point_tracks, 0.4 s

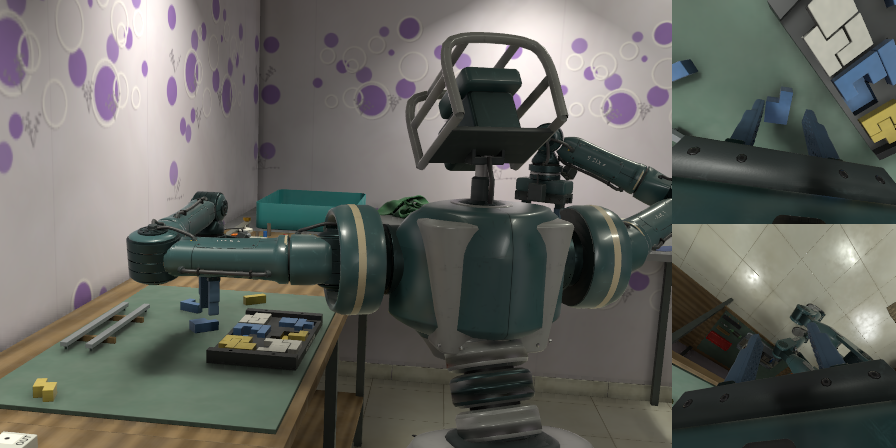R 440 24 1608, -3 99 16, 77 13 -63, 57. L -265 170 1556, -3 99 16, 46 15 -87, 49. Base. Camera 499, 3 -99 -17
0: (543.7, 178.4, 1.588)
1: (522.8, 231.5, 1.632)
2: (556.5, 236.4, 1.583)
10: (208.0, 248.3, 1.537)
11: (213.3, 308.9, 1.526)
12: (203.0, 300.7, 1.586)
base: (0.000, 0.000, 0.000)

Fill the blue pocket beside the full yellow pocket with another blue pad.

0: (543.7, 178.4, 1.588)
1: (522.8, 231.5, 1.632)
2: (556.6, 236.4, 1.583)
10: (201.1, 250.4, 1.537)
11: (207.0, 311.0, 1.527)
12: (194.8, 302.7, 1.585)
